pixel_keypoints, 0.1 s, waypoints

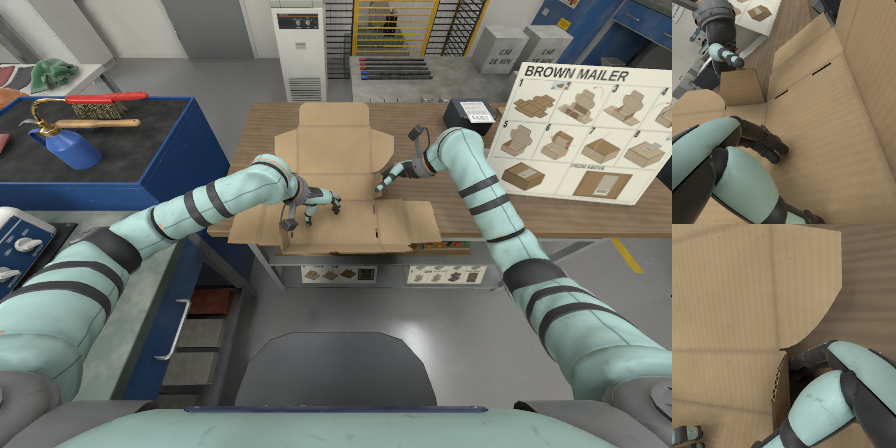R 106 -101 591, -81 53 25, 8 -32 94, 81, tips 12 -13 102, 18 91 103, 3 91 104. L -34 -20 581, 0 53 85, -87 42 -26, 64, tips 13 -1 104, 18 -77 105, 3 -78 105. Base. Head 0 50. Camera 1354, 0 -53 -85

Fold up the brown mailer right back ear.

R577407469537457500534436486t500500500i500499500m500500500 L484442513472498511499480509t499499500i500500500m500496501 B500501500 E501499
